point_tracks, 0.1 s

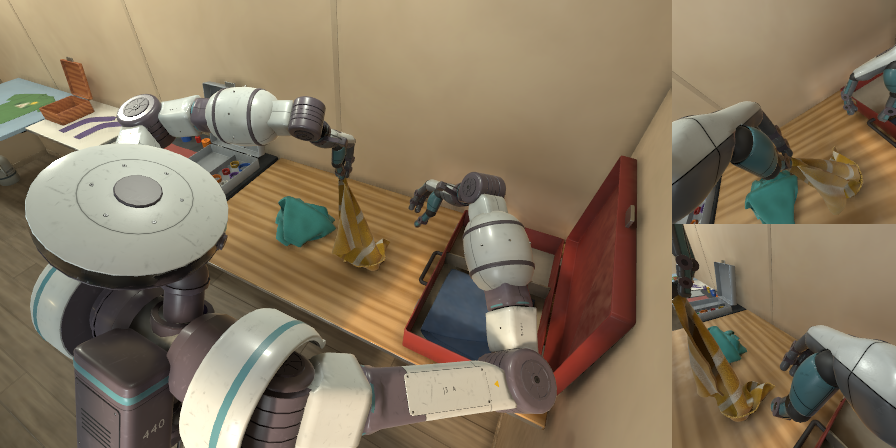R 251 -31 1142, -44 64 62, 0 -69 72, 51, tips 21 23 153, 30 94 154, 6 94 154. L 19 -151 1100, 5 74 67, -51 60 -62, 0, tips 23 -53 152, 30 -68 156, 5 -61 153. Base. Camera 1006, -4 -74 -67
0: (440.2, 185.6, 1.068)
1: (417.8, 220.9, 1.117)
2: (414.3, 205.5, 1.168)
3: (0.021, 0.023, 0.153)
4: (0.030, 0.094, 0.154)
5: (0.006, 0.094, 0.154)
10: (339.6, 136.2, 1.019)
11: (339.6, 174.0, 1.094)
12: (342.9, 170.6, 1.106)
13: (0.023, -0.053, 0.152)
14: (0.030, -0.068, 0.156)
15: (0.005, -0.061, 0.153)
base: (0.000, 0.000, 0.000)

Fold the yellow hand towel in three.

0: (442.6, 185.0, 1.065)
1: (417.7, 218.9, 1.115)
2: (415.2, 203.4, 1.166)
4: (0.030, 0.093, 0.154)
10: (339.9, 126.1, 1.012)
11: (339.8, 164.8, 1.087)
12: (343.2, 161.4, 1.100)
13: (0.026, -0.086, 0.136)
14: (0.028, -0.040, 0.143)
15: (0.007, -0.052, 0.148)
